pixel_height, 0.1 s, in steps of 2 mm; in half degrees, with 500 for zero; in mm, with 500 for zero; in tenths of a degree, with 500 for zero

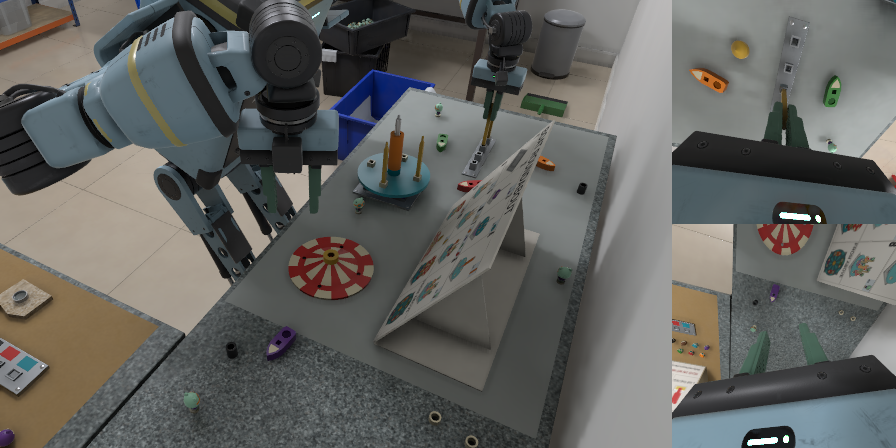R -53 420 516, -1 100 1, 100 1 0, 42. L 376 636 1119, 0 100 1, -89 0 46, 7. Base. Camera 1549, 0 66 75, 100 0 0

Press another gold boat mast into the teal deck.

R292201565 L483108466500500500493 B500500500
